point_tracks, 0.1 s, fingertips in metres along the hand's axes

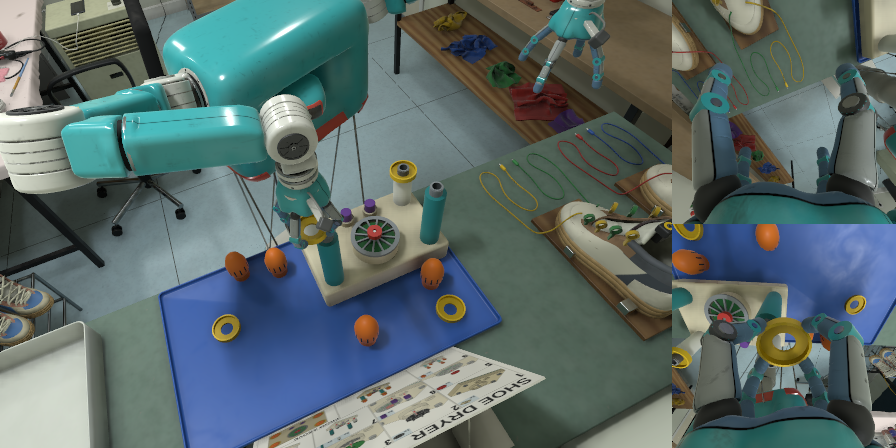R -44 4 710, 9 60 80, -94 -21 26, 54, tips 0 -34 123, 34 0 123, 0 34 123, -34 0 123. L 424 -296 784, 9 60 80, -71 60 -37, 126, tips 0 73 123, 73 0 123, 0 -73 123, -73 0 123. Base. Camera 1631, -9 -60 -80
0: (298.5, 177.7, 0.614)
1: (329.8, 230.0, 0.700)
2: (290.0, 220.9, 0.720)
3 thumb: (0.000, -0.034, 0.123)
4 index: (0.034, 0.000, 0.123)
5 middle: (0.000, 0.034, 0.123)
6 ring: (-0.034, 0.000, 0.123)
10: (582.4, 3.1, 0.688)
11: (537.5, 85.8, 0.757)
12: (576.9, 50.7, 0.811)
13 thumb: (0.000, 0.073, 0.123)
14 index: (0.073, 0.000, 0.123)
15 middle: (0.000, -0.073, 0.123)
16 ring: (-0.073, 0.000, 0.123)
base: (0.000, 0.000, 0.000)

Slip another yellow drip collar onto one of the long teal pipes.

0: (313.2, 176.7, 0.628)
1: (338.3, 227.1, 0.716)
2: (306.7, 219.9, 0.732)
3 thumb: (0.000, -0.025, 0.121)
4 index: (0.021, 0.000, 0.120)
5 middle: (0.000, 0.021, 0.119)
6 ring: (-0.021, 0.000, 0.119)
10: (582.6, 3.3, 0.688)
11: (537.6, 86.0, 0.757)
12: (577.0, 50.8, 0.811)
